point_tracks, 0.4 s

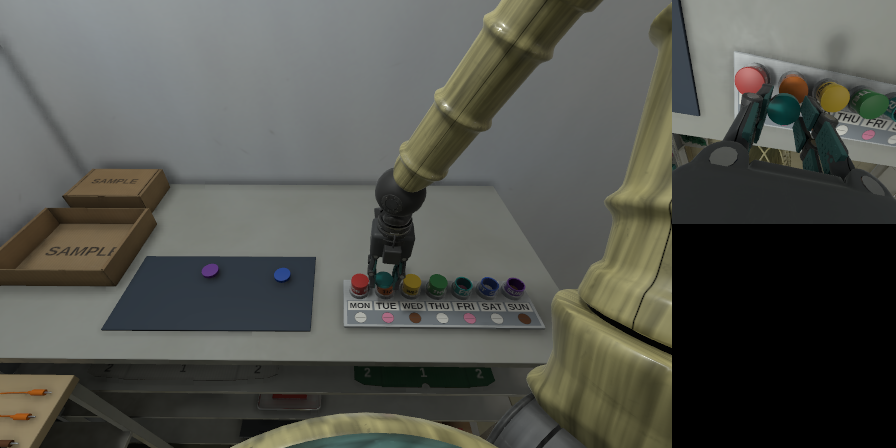R 109 115 682, -1 74 67, 99 8 -7, 38. Base. Head -24 42. Camera 638, 0 -74 -67
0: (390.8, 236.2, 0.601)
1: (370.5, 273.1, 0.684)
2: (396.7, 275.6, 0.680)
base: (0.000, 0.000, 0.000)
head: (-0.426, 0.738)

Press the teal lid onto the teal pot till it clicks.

0: (439.1, 233.9, 0.607)
1: (422.4, 271.5, 0.689)
2: (431.5, 272.3, 0.687)
head: (-0.423, 0.738)
